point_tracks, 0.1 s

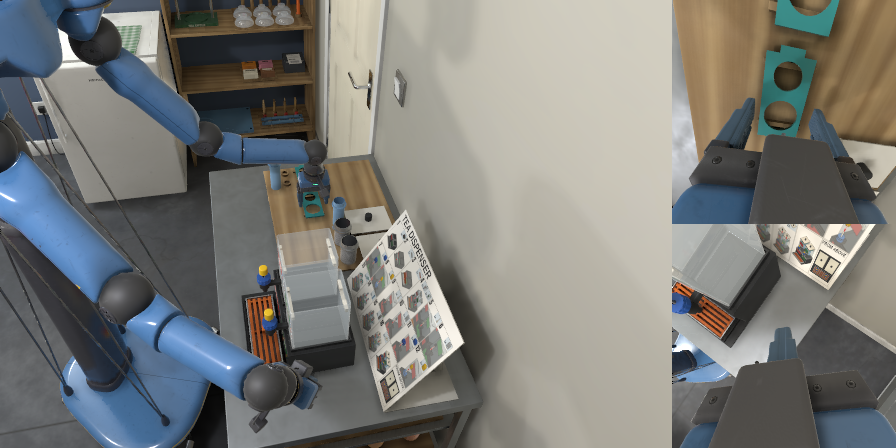R -55 335 1078, 29 26 92, 84 40 -37, 0. L -77 -79 1721, -6 61 79, 98 -13 17, 76. Base. Camera 1194, 3 -72 -70
0: (287.5, 384.6, 0.968)
1: (305.0, 380.4, 1.082)
2: (312.9, 385.2, 1.074)
10: (313.0, 174.9, 1.626)
11: (326.1, 197.7, 1.729)
12: (298.0, 201.2, 1.712)
base: (0.000, 0.000, 0.000)

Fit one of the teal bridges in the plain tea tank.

0: (287.7, 384.5, 0.968)
1: (305.2, 380.3, 1.082)
2: (313.0, 385.2, 1.075)
10: (312.6, 174.9, 1.627)
11: (325.8, 197.7, 1.730)
12: (297.7, 201.2, 1.713)
